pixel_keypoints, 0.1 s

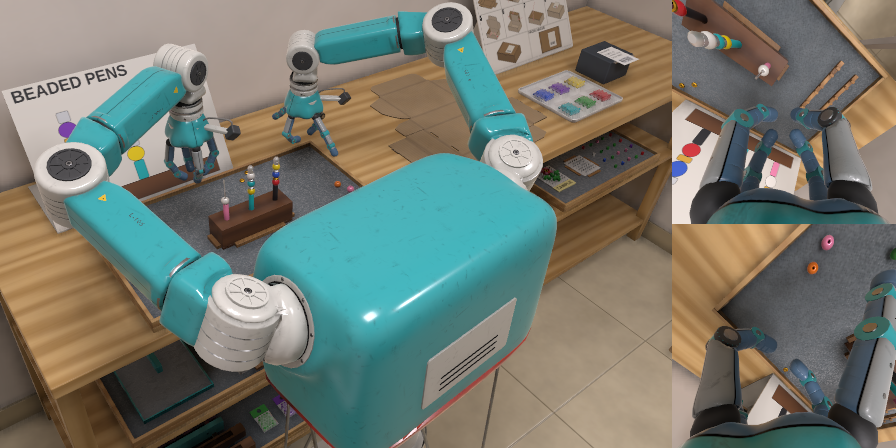R -72 -194 1466, -3 72 70, -70 48 -53, 24, tips 0 -19 111, 96 0 109, 0 18 111, -94 0 110. L -268 -99 1228, -4 76 65, 47 59 -66, 25, tips 0 19 123, 18 0 124, 0 -19 124, -18 0 123. Base. Camera 930, 6 -76 -65

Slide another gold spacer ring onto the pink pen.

R465304503473367502457377505t500500500i500500500m500500500r498500498 L339351504353442503340422503i499500500m500501500r500500500 B500500500
